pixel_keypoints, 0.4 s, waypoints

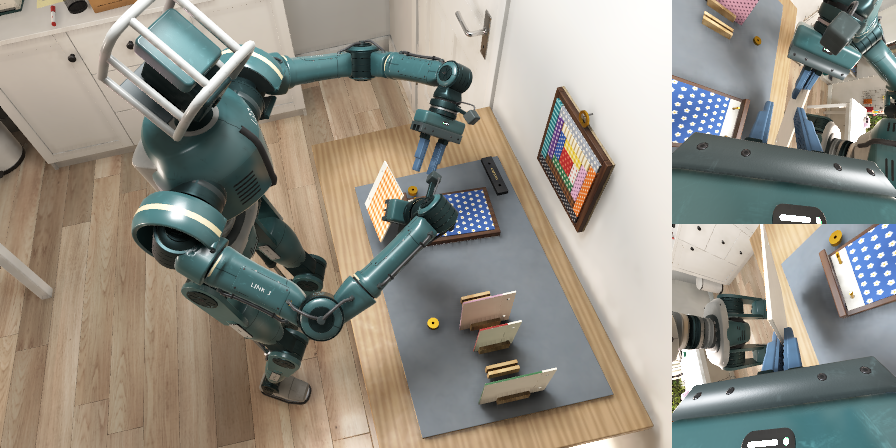R 128 -18 1262, -34 1 94, 92 21 33, 3. L 201 -128 1248, -29 94 17, -87 -19 -45, 30. Base. Camera 1237, -11 -56 -82

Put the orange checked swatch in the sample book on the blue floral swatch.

R579485499552486500557489498 L591347472561420482581429478 B500500500
